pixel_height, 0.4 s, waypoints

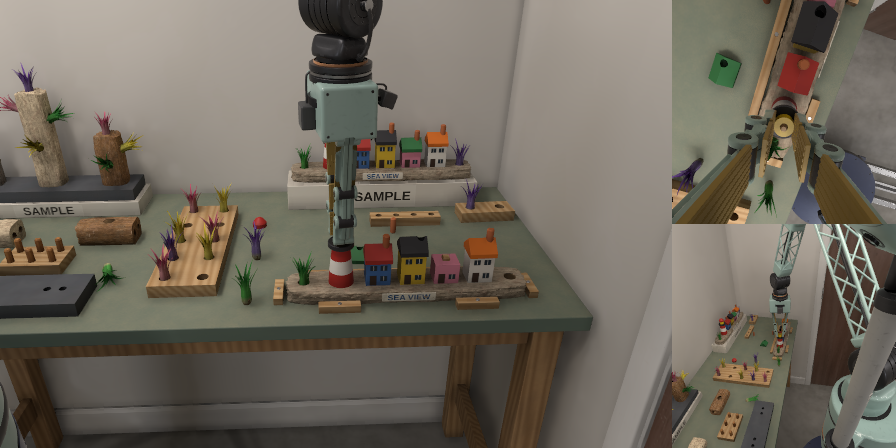R 6 410 781, 0 100 0, 21 0 -98, 22. Base. Camera 544, 0 46 89, 100 1 0

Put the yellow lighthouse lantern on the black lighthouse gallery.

R340226131500500501511 B500500500
